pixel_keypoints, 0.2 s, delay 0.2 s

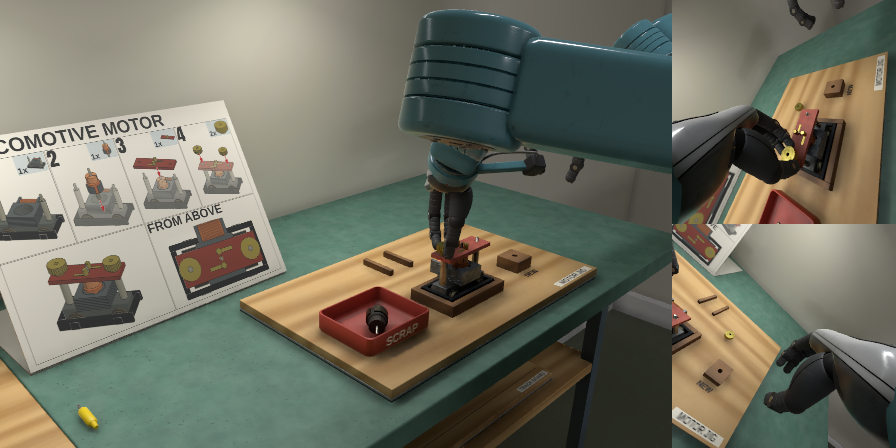R 353 -87 1074, -1 93 36, -69 -27 68, 42, tips 15 18 124, 24 76 126, 7 75 125. L 154 29 932, -1 93 36, 10 36 -93, 17, tips 15 -30 124, 24 -62 125, 6 -62 125. Base. Camera 472, 1 -93 -36

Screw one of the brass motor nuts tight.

R725308500732424501700413498t500500500i500500500m500500500 L615406501606533510611524493t502483495i498509497m500507497 B500500500
